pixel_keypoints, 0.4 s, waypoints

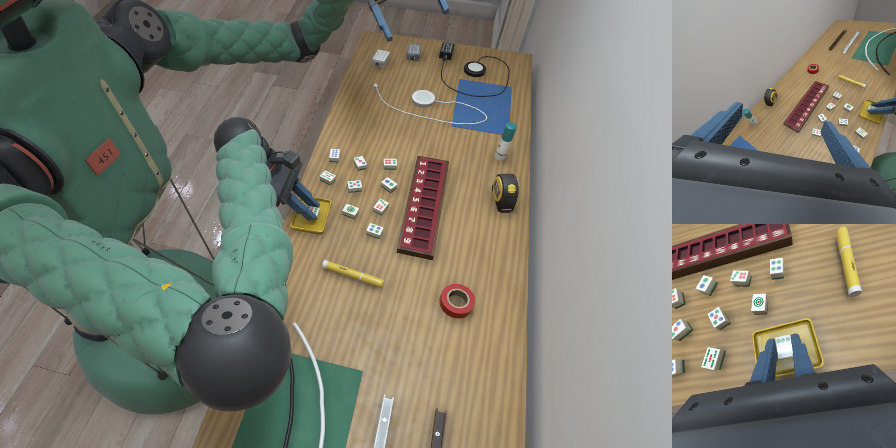R -52 -31 1019, 63 60 50, -25 76 -60, 21. L 159 -405 975, 39 92 -7, -91 40 13, 110. Camera 808, 0 -62 -79

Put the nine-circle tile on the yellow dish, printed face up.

R434421500478462504470492495 L554128500548218500609173500
